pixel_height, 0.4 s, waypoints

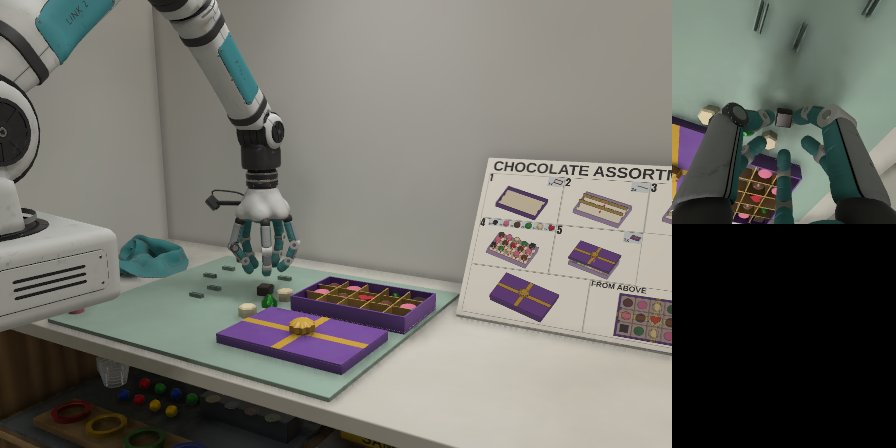R -140 332 1167, 0 100 0, 88 0 48, 46, tips 0 -31 147, 29 -10 147, 18 25 147, -18 25 146, -30 -9 147. Base. Camera 401, 0 21 98, 100 1 0

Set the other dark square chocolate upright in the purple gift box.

R265283030501498500501t500499499i500500500m500500500r500500500l500500500 B500500500
